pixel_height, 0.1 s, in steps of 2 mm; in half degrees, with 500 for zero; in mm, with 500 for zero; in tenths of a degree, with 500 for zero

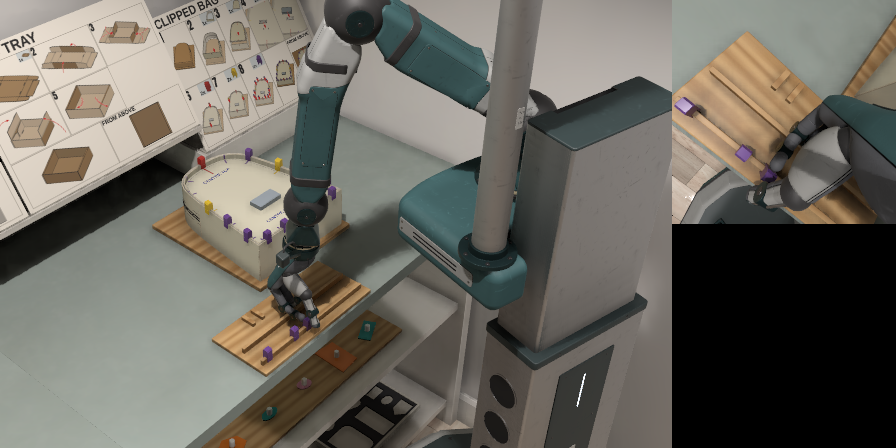R -53 1158 1239, 37 84 -40, -67 54 51, 16, tips 21 8 125, 20 38 111, 6 40 64. Base. Camera 1979, 0 60 80, 100 -1 0

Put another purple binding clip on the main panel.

R300320409500500500501t500500500i500500500m499501500
